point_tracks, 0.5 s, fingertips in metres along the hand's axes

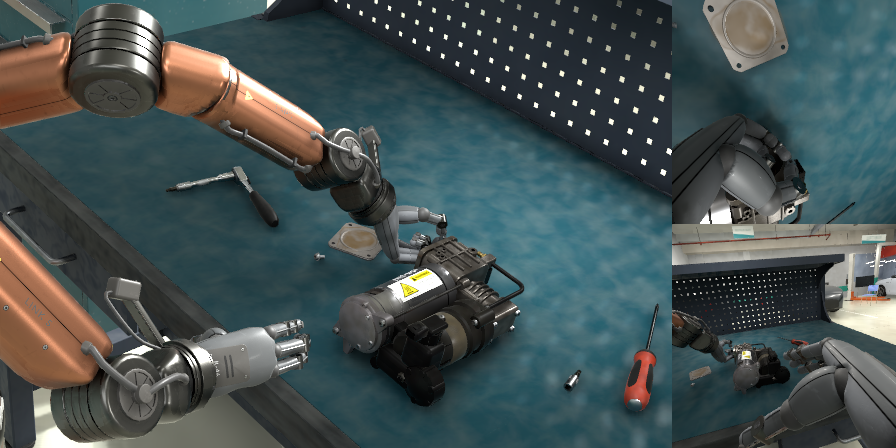R -87 111 1102, -3 -4 100, 99 -11 2, 81, tips 13 -10 103, 18 89 104, 3 90 105, -11 90 102. L 145 21 1484, 96 15 22, 25 -75 -61, 2, tips 14 -26 90, 16 -45 92, 6 -37 59, -8 -35 52. Camera 874, 9 -84 -54
0: (239.2, 354.5, 0.983)
1: (195.6, 341.7, 1.101)
2: (297.3, 329.9, 1.104)
3 thumb: (0.013, -0.010, 0.103)
4 index: (0.018, 0.089, 0.104)
5 middle: (0.003, 0.090, 0.105)
6 ring: (-0.011, 0.090, 0.102)
10: (357.1, 225.5, 1.458)
11: (446.7, 233.0, 1.477)
12: (441.5, 245.4, 1.491)
13 thumb: (0.014, -0.026, 0.090)
14 index: (0.016, -0.045, 0.092)
15 middle: (0.006, -0.037, 0.059)
16 ring: (-0.008, -0.035, 0.052)

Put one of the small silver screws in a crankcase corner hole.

0: (239.2, 354.6, 0.983)
1: (195.6, 341.7, 1.101)
2: (297.3, 329.9, 1.104)
10: (359.6, 229.1, 1.458)
11: (449.6, 235.1, 1.475)
12: (445.1, 246.5, 1.488)
13 thumb: (0.014, -0.028, 0.090)
14 index: (0.016, -0.044, 0.091)
